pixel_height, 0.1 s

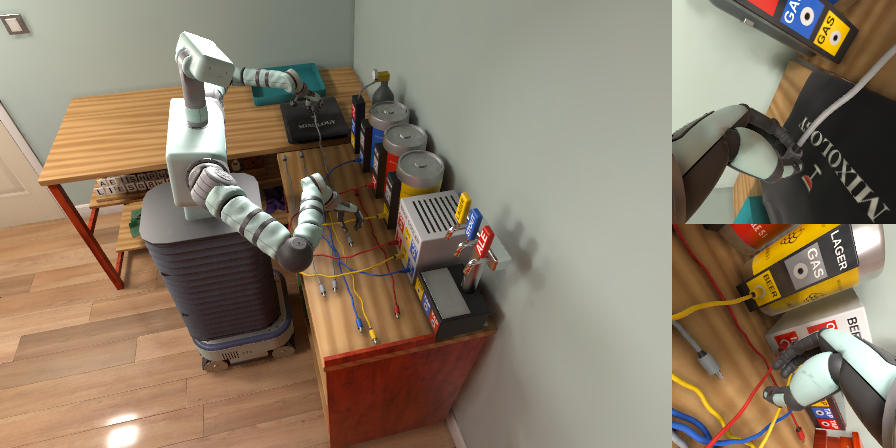R 42 1002 940, 14 95 -29, 97 -6 25, 20, tips 12 23 104, 20 55 105, 5 55 105. L -107 980 1642, -7 95 31, -98 0 -21, 11, tips 13 -27 105, 20 -50 106, 5 -50 104. Base. Camera 1114, -1 72 69, 100 1 0

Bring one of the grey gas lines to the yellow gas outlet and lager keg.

R350227112500500500501t500500501i500501499m500500500 L313109133500500500489t502483494i498510496m500507497 B499557501
